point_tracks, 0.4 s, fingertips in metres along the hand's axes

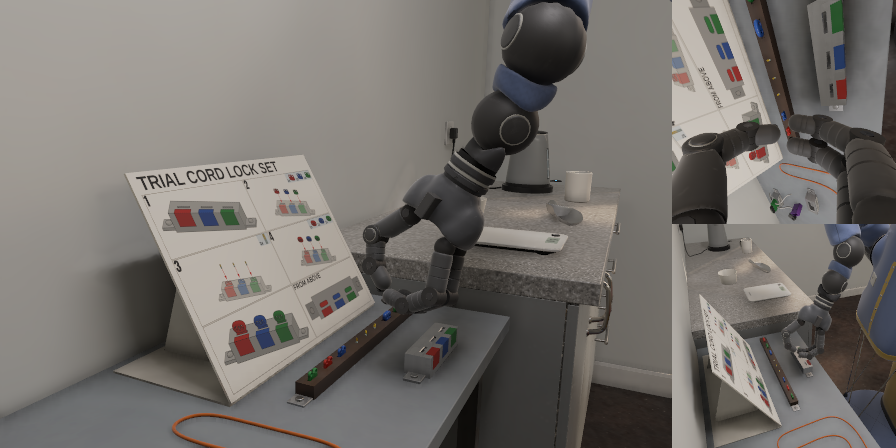R 67 93 756, -50 81 31, 59 58 -56, 8, tips 0 -16 159, 15 14 160, -15 14 160. Camera 334, 1 -98 -18
0: (436.1, 220.1, 0.719)
1: (379.0, 286.6, 0.764)
2: (392.4, 300.3, 0.748)
3 thumb: (0.000, -0.016, 0.159)
4 index: (0.015, 0.014, 0.160)
5 middle: (-0.015, 0.014, 0.160)

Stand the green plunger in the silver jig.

0: (370.3, 235.1, 0.700)
1: (337.5, 319.3, 0.734)
2: (349.9, 329.4, 0.712)
3 thumb: (0.000, -0.016, 0.158)
4 index: (0.015, 0.015, 0.160)
5 middle: (-0.015, 0.015, 0.160)
